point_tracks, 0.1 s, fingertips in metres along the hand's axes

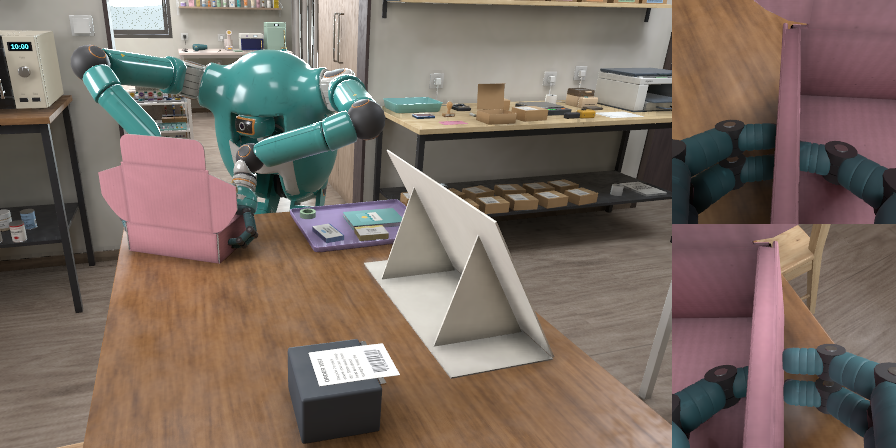R -476 33 1294, -16 93 -32, -98 -10 19, 4, tips 0 -16 130, 12 6 130, -12 5 130. L -252 53 1241, -17 93 -33, -97 -10 23, 4, tips 0 12 128, 12 -10 130, -12 -9 130. Base. Camera 545, 2 -93 -38
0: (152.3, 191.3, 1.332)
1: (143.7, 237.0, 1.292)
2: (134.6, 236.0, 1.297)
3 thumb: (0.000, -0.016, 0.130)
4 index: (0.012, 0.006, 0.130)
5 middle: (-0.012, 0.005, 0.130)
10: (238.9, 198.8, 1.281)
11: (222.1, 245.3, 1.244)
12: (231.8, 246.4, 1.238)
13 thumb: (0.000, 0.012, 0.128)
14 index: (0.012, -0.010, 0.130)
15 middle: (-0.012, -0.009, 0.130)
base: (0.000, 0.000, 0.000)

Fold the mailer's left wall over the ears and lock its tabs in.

0: (158.6, 192.3, 1.336)
1: (149.7, 237.6, 1.294)
2: (142.1, 236.8, 1.297)
3 thumb: (0.000, -0.003, 0.122)
4 index: (0.012, -0.002, 0.125)
5 middle: (-0.012, -0.003, 0.124)
10: (245.5, 198.4, 1.288)
11: (230.7, 244.8, 1.249)
12: (238.7, 245.6, 1.245)
13 thumb: (0.000, 0.006, 0.125)
14 index: (0.012, -0.004, 0.127)
15 middle: (-0.012, -0.004, 0.127)
